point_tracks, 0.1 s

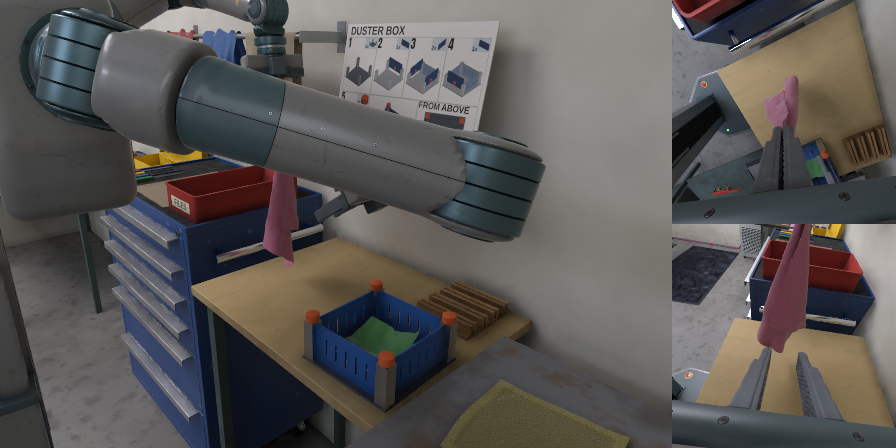R -14 -24 1034, -56 32 77, 74 -23 63, 35. L -131 -207 1107, 6 97 24, 90 -15 40, 2. Base. Camera 1428, 1 -93 -36
0: (362.2, 190.9, 0.942)
1: (318.3, 214.6, 1.017)
2: (337.7, 209.0, 1.051)
10: (272.4, 76.3, 1.078)
11: (281.6, 131.2, 1.111)
12: (272.2, 131.9, 1.102)
base: (0.000, 0.000, 0.000)

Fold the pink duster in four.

0: (362.2, 190.9, 0.942)
1: (318.3, 214.7, 1.017)
2: (337.7, 209.0, 1.051)
10: (272.0, 76.2, 1.078)
11: (281.8, 131.1, 1.112)
12: (271.4, 131.9, 1.102)
